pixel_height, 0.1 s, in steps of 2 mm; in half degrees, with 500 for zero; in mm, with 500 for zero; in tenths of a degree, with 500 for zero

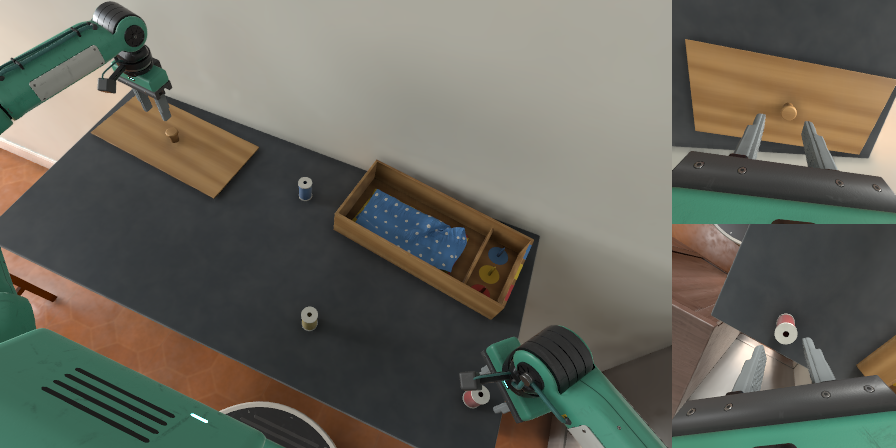R 306 756 132, -1 100 -1, -33 0 95, 46. L -378 715 727, 0 100 1, -87 0 49, 46. Base. Camera 1706, 4 85 52, 100 -5 0

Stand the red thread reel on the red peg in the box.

R484392460500500500500 L155109496 B500500500
